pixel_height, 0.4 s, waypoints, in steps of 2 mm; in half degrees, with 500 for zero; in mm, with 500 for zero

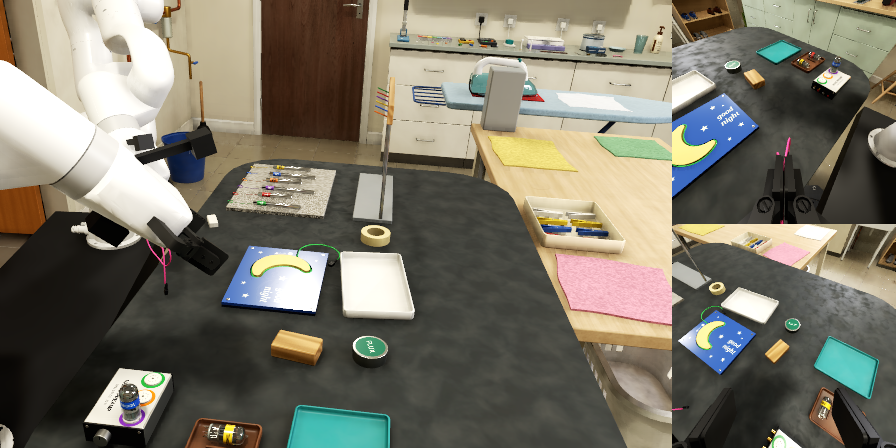R -145 331 601, 63 71 32, 45 0 -89, 89. L -288 424 859, 47 63 -62, -79 -1 -61, 1. Camera 1412, 2 44 90, 100 -5 0

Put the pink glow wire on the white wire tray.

R200240541500500500500 L178181524504484505499
